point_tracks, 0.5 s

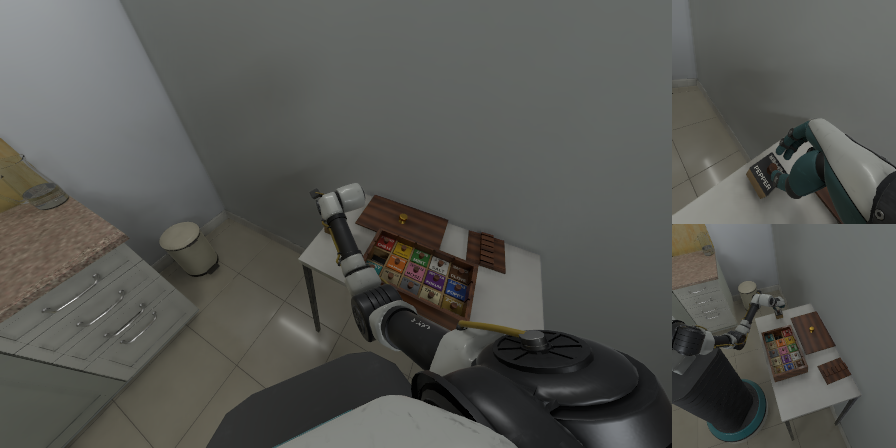R -7 -37 850, -20 62 76, 4 -77 64, 23, tips 15 28 124, 24 65 125, 7 66 125, -10 41 65, -22 39 60. Base. Camera 699, 0 -68 -74
0: (339.8, 190.1, 0.758)
1: (332.8, 217.5, 0.836)
2: (333.3, 209.1, 0.863)
3: (0.015, 0.028, 0.124)
4: (0.024, 0.065, 0.125)
5: (0.007, 0.066, 0.125)
6: (-0.010, 0.041, 0.065)
7: (-0.022, 0.039, 0.060)
base: (0.000, 0.000, 0.000)

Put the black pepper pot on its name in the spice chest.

0: (339.5, 193.6, 0.770)
1: (332.5, 220.3, 0.848)
2: (332.8, 212.0, 0.875)
3: (0.015, 0.027, 0.124)
6: (-0.010, 0.041, 0.066)
7: (-0.021, 0.039, 0.060)
